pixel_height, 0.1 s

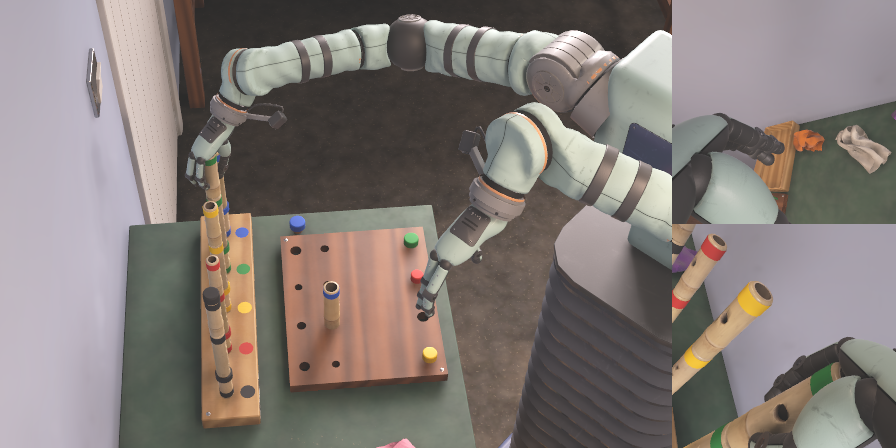R -227 1399 1271, -5 100 -4, -74 -7 -67, 20, tips 13 21 104, 20 54 105, 5 54 106. L 130 1071 803, 0 100 0, 69 0 73, 81, tips 13 10 103, 18 -89 104, 3 -90 105. Base. Camera 1668, -1 77 64, 100 1 0

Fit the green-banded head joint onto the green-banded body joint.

R210182255500500499485t501515496i499494498m500492497 L449280597500500500500 B500500500
